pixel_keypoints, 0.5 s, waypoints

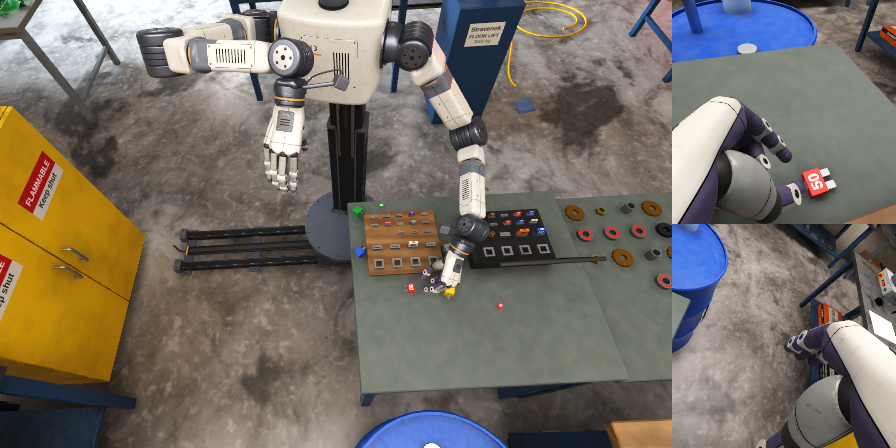R -85 -129 819, 4 50 86, -22 85 -48, 96, tips 15 -12 123, 21 106 124, 4 106 125, -13 107 122, -28 104 102. L 276 182 1140, -59 43 69, -4 -86 50, 9, tips 15 -30 124, 15 -65 126, 6 -43 74, -10 -41 66, -21 -39 59. Base. Camera 2019, -4 -50 -86

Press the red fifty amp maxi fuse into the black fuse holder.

R453354500 L618567505585577505588595501t500501500i500500500m499500500r500500500l500500500 B500500500
